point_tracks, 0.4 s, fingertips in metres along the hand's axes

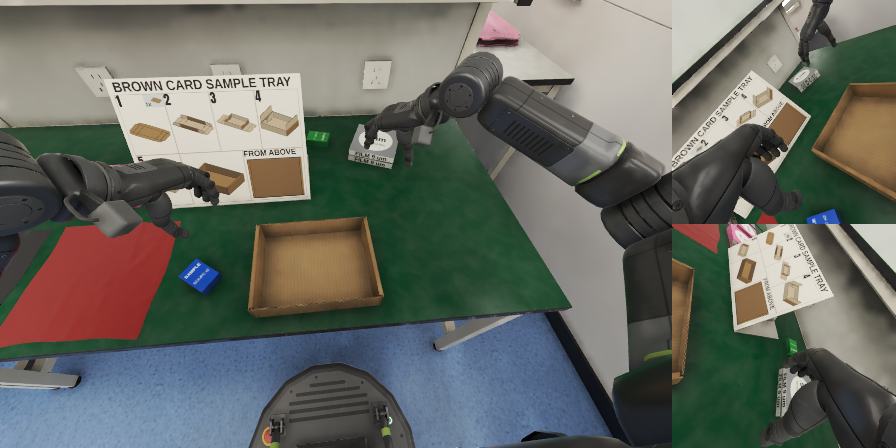R 121 -167 578, 7 43 90, -81 -51 30, 92, tips 15 -7 124, 22 100 126, 4 100 126, -13 100 122, -28 99 105. L -236 -16 423, 2 50 86, -38 80 -46, 59, tips 15 -10 124, 21 -84 125, 4 -84 125, -13 -84 121, -28 -87 109. Base. Head -6 46. Camera 531, 2 -58 -82
0: (395.0, 107.3, 0.470)
1: (408.9, 161.5, 0.562)
2: (366.8, 141.2, 0.595)
3 thumb: (0.015, -0.007, 0.124)
4 index: (0.022, 0.100, 0.126)
5 middle: (0.004, 0.100, 0.126)
6 ring: (-0.013, 0.100, 0.122)
7 little: (-0.028, 0.099, 0.105)
10: (148.7, 163.2, 0.319)
11: (180.4, 232.5, 0.405)
12: (210.0, 196.0, 0.441)
13 thumb: (0.015, -0.010, 0.124)
14 index: (0.021, -0.084, 0.125)
15 middle: (0.004, -0.084, 0.125)
16 ring: (-0.013, -0.084, 0.121)
17 little: (-0.028, -0.087, 0.109)
base: (0.000, 0.000, 0.000)
head: (-0.101, 0.800)

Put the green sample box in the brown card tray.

0: (380.3, 102.7, 0.515)
1: (398.7, 149.1, 0.611)
2: (356.8, 134.0, 0.641)
3 thumb: (0.015, -0.008, 0.124)
4 index: (0.021, 0.101, 0.126)
5 middle: (0.004, 0.102, 0.126)
6 ring: (-0.013, 0.103, 0.122)
7 little: (-0.028, 0.101, 0.104)
10: (148.7, 163.2, 0.319)
11: (180.3, 232.5, 0.405)
12: (210.1, 195.8, 0.441)
16 ring: (-0.012, -0.084, 0.121)
17 little: (-0.028, -0.086, 0.109)
head: (-0.104, 0.800)
